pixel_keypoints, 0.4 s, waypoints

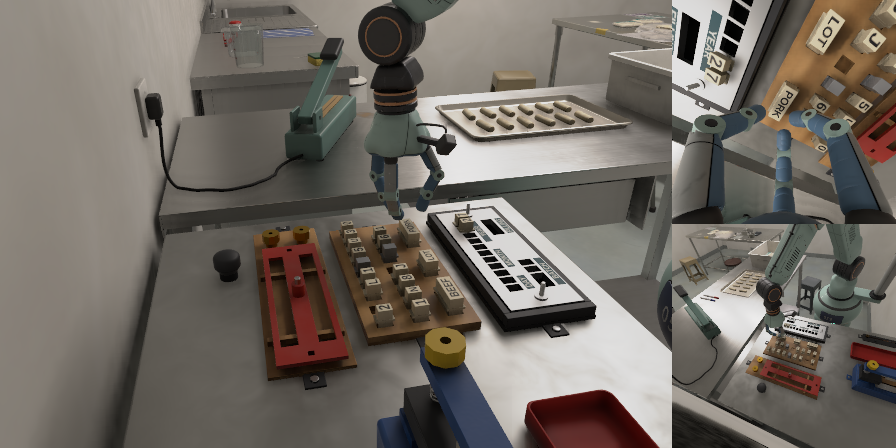R 97 -27 826, 9 89 45, -98 16 -12, 26, tips 0 -32 147, 14 7 147, -13 8 146. Base. Camera 420, -3 -89 -46

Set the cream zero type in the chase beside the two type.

R506367508521477509495481508t500500500i500500500m500501500
